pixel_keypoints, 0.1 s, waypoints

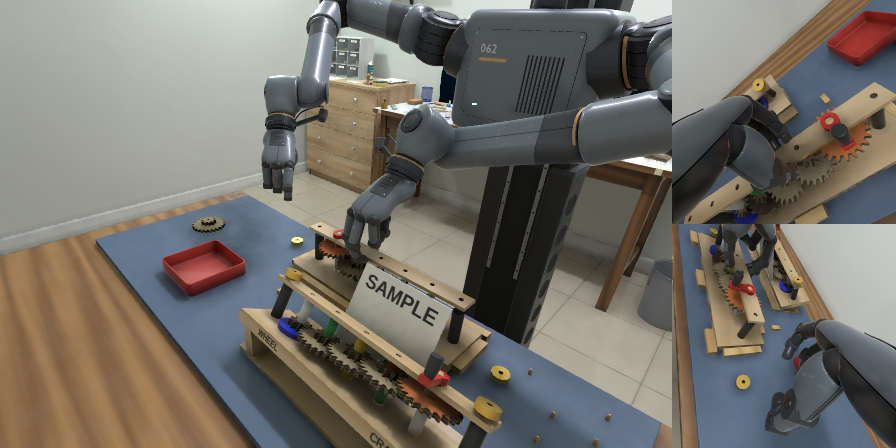R -108 -62 849, -3 89 45, -3 45 -89, 28, tips 17 16 108, 27 77 109, 6 44 75, -13 40 67. L 54 43 696, -3 89 46, 73 -30 61, 24, tips 17 -27 123, 25 -68 125, 6 -68 124, -13 -41 59. Camera 1260, 3 -89 -45

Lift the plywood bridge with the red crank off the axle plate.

R448373501451450501448462501t500499500i500499500m500500500r500500501 L534437497535528491524536504t502477493i499511497m500511496r500500499
